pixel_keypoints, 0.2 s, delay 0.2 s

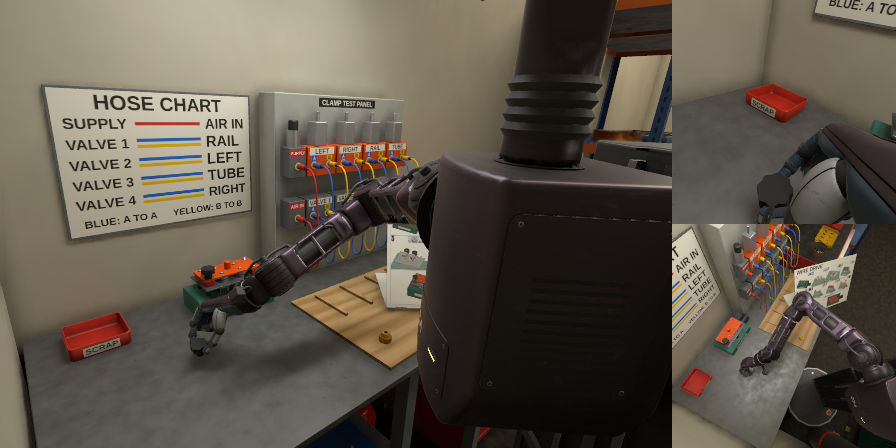R -263 232 732, -36 93 -10, -83 -27 49, 16, tips 13 19 105, 13 58 105, 5 37 54, -8 35 48, -18 34 44. Base. Camera 497, 4 -95 -30

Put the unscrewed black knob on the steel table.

R396599528368686507362680500t500508498i500493499m500500500r500500500l500500501 B500500500
